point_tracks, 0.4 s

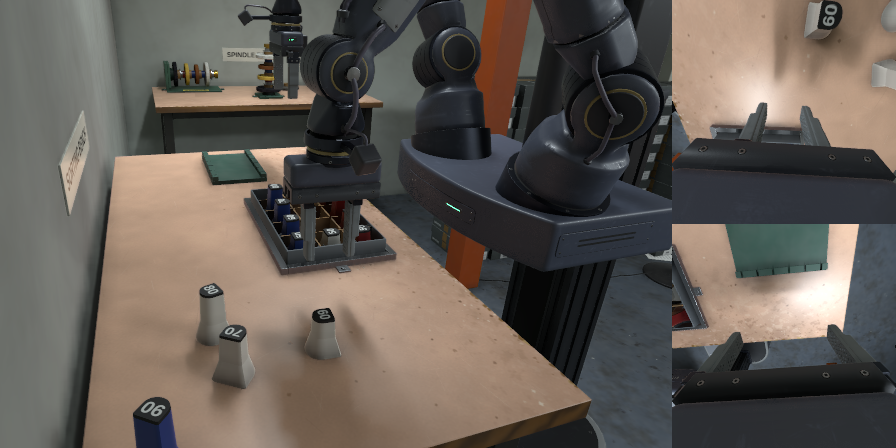R -114 -304 1110, -5 91 41, -35 -40 85, 110. L -9 31 642, -4 91 41, -95 9 -30, 43. Base. Camera 364, 5 -91 -41
0: (284.8, 30.0, 1.061)
1: (292.2, 92.4, 1.055)
2: (277.2, 82.7, 1.165)
10: (331.8, 157.2, 0.593)
11: (304.6, 249.2, 0.633)
12: (350.8, 244.3, 0.651)
base: (0.000, 0.000, 0.000)

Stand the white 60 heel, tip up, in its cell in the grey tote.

0: (284.8, 29.9, 1.061)
1: (292.3, 92.4, 1.055)
2: (277.2, 82.7, 1.165)
10: (326.4, 185.4, 0.500)
11: (294.4, 290.4, 0.540)
12: (349.2, 284.6, 0.557)
